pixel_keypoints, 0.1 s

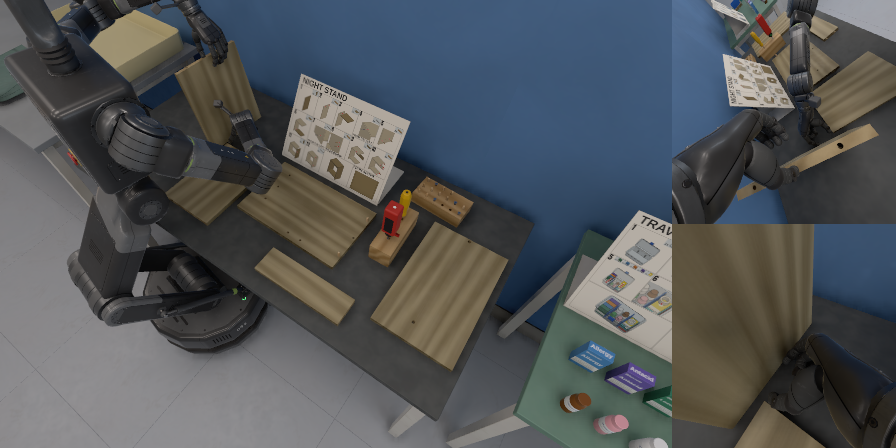R -387 -341 1477, -53 40 75, 36 -69 63, 33, tips 15 14 124, 14 80 126, 6 44 74, -10 40 66, -22 39 60. L -422 -552 1277, -12 49 87, -81 -55 20, 42, tips 15 -17 124, 21 -74 125, 4 -74 125, -12 -75 122, -27 -77 109. Base. Camera 1050, 0 -56 -83

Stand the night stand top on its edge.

R410339500395373498404360503t500499500i501505500m500499500r500501500l500500499 L373205491374250491385260492t503492499i500500500m500500500r500500500l500500500 B500500500
